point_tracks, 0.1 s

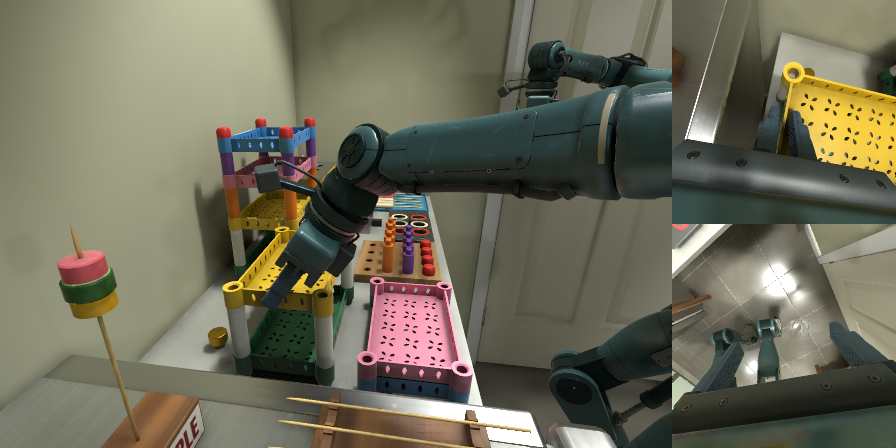R 499 -202 900, 2 93 36, 48 -33 82, 110. L -76 88 442, -55 73 40, 18 -36 92, 14. Base. Camera 379, -2 -93 -36
0: (538.1, 94.9, 0.857)
1: (528.4, 148.4, 0.847)
2: (529.7, 141.2, 0.953)
10: (326.7, 223.1, 0.394)
11: (279.4, 285.6, 0.458)
12: (270.4, 300.4, 0.426)
base: (0.000, 0.000, 0.000)

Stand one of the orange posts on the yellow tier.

10: (327.6, 221.4, 0.394)
11: (280.1, 284.1, 0.457)
12: (271.1, 298.8, 0.426)
